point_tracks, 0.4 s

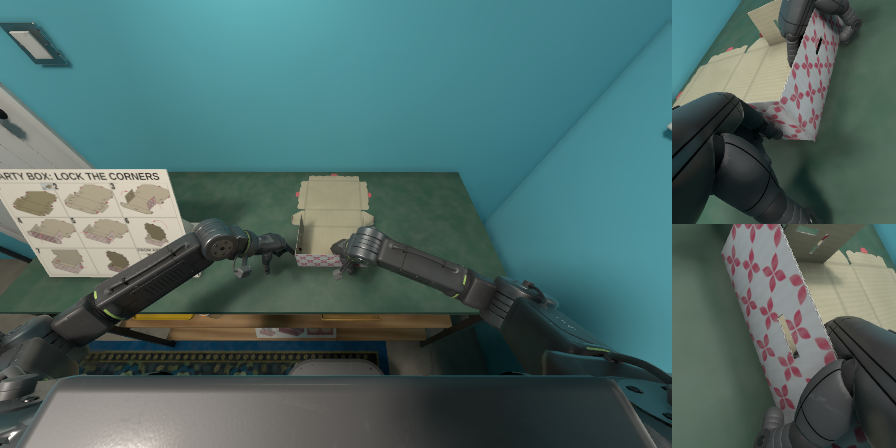R 20 120 658, 9 69 72, -55 -57 61, 21, tips 14 16 90, 14 62 91, 5 37 62, -8 34 56, -18 33 51. L -151 104 624, 9 67 74, -75 53 -39, 54, tips 13 7 104, 12 -83 106, 5 -37 63, -8 -34 55, -18 -33 50. Base. Head 0 54. Camera 605, 0 -59 -81
0: (338.4, 237.7, 0.572)
1: (345.7, 268.8, 0.645)
2: (337.9, 259.4, 0.670)
3: (0.014, 0.016, 0.090)
4: (0.014, 0.062, 0.091)
5: (0.005, 0.037, 0.062)
6: (-0.008, 0.034, 0.056)
7: (-0.018, 0.033, 0.051)
10: (267.0, 233.1, 0.535)
11: (269.1, 268.5, 0.609)
12: (291.7, 252.6, 0.638)
13: (0.013, 0.007, 0.104)
14: (0.012, -0.083, 0.106)
15: (0.005, -0.037, 0.063)
16: (-0.008, -0.034, 0.055)
17: (-0.018, -0.033, 0.050)
base: (0.000, 0.000, 0.000)
head: (0.000, 0.943)

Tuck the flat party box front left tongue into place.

0: (338.0, 236.0, 0.565)
1: (347.1, 269.5, 0.633)
2: (336.5, 257.0, 0.667)
3: (0.012, 0.007, 0.092)
4: (0.012, 0.078, 0.094)
7: (-0.018, 0.033, 0.050)
10: (264.3, 231.8, 0.530)
11: (265.7, 268.3, 0.603)
12: (290.5, 251.1, 0.634)
13: (0.013, 0.009, 0.104)
14: (0.014, -0.094, 0.102)
15: (0.005, -0.037, 0.062)
17: (-0.018, -0.033, 0.049)
head: (0.000, 0.941)
